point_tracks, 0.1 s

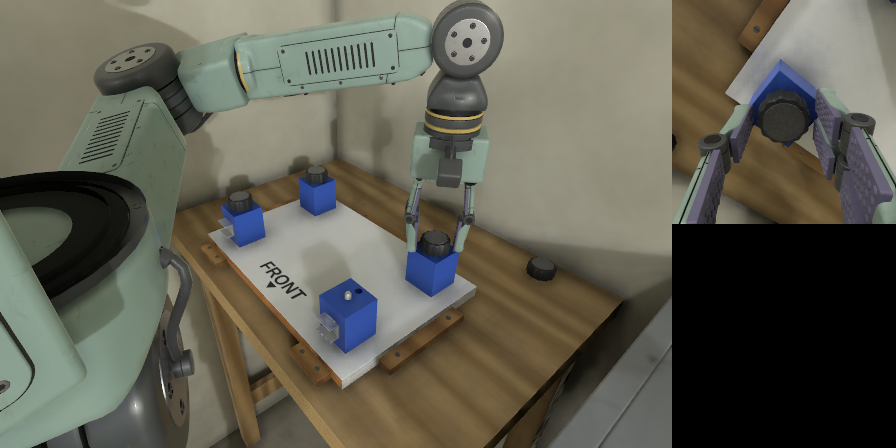R 136 15 544, 1 84 54, -97 -11 20, 48. Base. Camera 410, -2 -84 -54
0: (447.2, 151.1, 0.479)
1: (461.1, 237.0, 0.537)
2: (409.7, 231.1, 0.551)
base: (0.000, 0.000, 0.000)

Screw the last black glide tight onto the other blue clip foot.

0: (450.8, 139.9, 0.472)
1: (467.7, 228.4, 0.529)
2: (409.6, 221.9, 0.545)
